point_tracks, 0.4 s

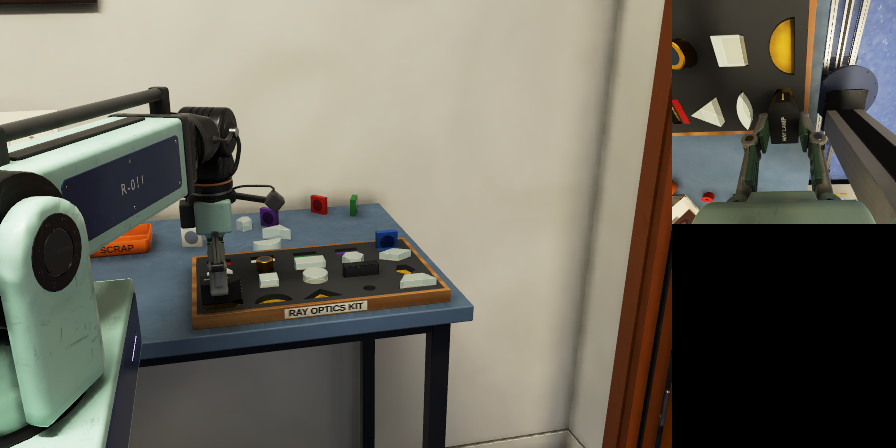R -179 85 988, 1 94 33, 20 32 -93, 35. Base. Camera 462, -2 -94 -33
0: (211.3, 203.4, 0.948)
1: (216.8, 271.5, 1.013)
2: (218.1, 285.8, 0.962)
base: (0.000, 0.000, 0.000)

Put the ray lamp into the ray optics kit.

0: (211.6, 206.8, 0.950)
1: (217.4, 279.0, 0.999)
2: (217.9, 284.4, 0.980)
